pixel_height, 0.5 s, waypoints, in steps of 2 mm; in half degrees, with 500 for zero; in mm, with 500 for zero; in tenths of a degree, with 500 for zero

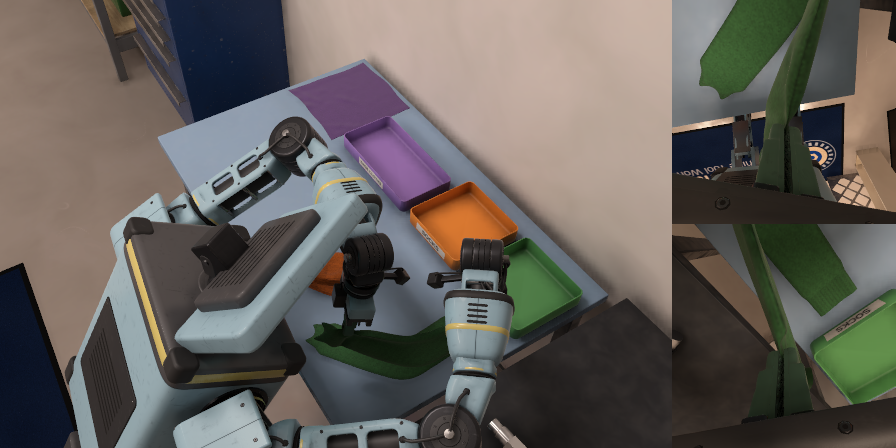R 253 1154 744, 13 99 7, -10 -6 99, 3. L -11 1156 724, -19 97 -11, 11 -9 -99, 3. Base. Camera 2167, -2 76 65, 100 3 0

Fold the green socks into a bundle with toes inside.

R465326464500500500503 L341337463500500499503 B500500500
